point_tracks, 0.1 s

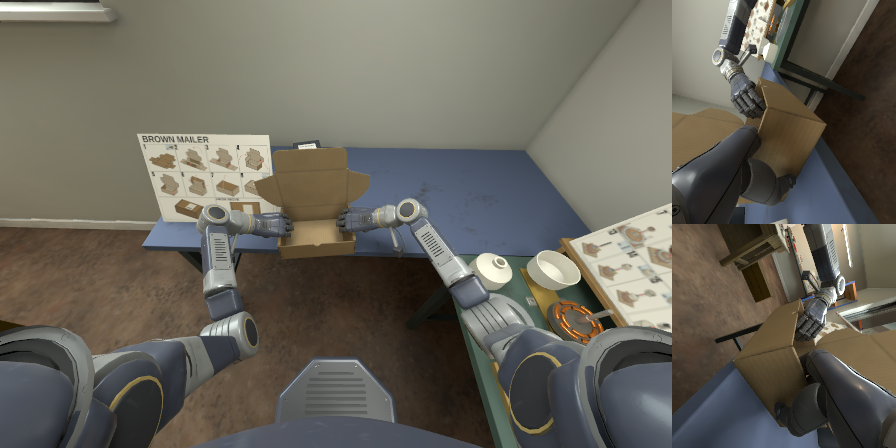R 47 15 771, -23 13 97, -97 1 -23, 19, tips 12 33 122, 21 68 125, 4 67 124, -12 66 122, -27 68 109. L -179 31 774, 16 13 98, -99 2 16, 4, tips 16 -37 124, 21 -56 124, 3 -54 125, -12 -55 121, -27 -57 108. Base. Head 0 53. Camera 1433, 0 -61 -79
0: (360.2, 222.7, 0.655)
1: (354.0, 227.2, 0.775)
2: (343.0, 227.4, 0.766)
3: (0.012, 0.033, 0.122)
4: (0.021, 0.068, 0.125)
5: (0.004, 0.067, 0.124)
6: (-0.012, 0.066, 0.122)
7: (-0.027, 0.068, 0.109)
10: (267.2, 228.2, 0.656)
11: (279.9, 232.0, 0.776)
12: (286.4, 231.9, 0.772)
13: (0.016, -0.037, 0.124)
14: (0.021, -0.056, 0.124)
15: (0.003, -0.054, 0.125)
16: (-0.012, -0.055, 0.121)
17: (-0.027, -0.057, 0.108)
base: (0.000, 0.000, 0.000)
head: (0.001, 0.918)

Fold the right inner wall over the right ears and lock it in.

0: (361.0, 222.9, 0.659)
1: (351.7, 227.8, 0.776)
2: (345.2, 227.9, 0.770)
3: (0.019, 0.062, 0.109)
4: (0.020, 0.050, 0.119)
5: (0.004, 0.058, 0.121)
6: (-0.012, 0.066, 0.121)
10: (269.6, 233.9, 0.672)
11: (281.7, 235.2, 0.792)
12: (287.1, 235.2, 0.789)
13: (0.020, -0.068, 0.107)
14: (0.020, -0.045, 0.119)
15: (0.004, -0.044, 0.121)
16: (-0.011, -0.051, 0.120)
17: (-0.028, -0.056, 0.109)
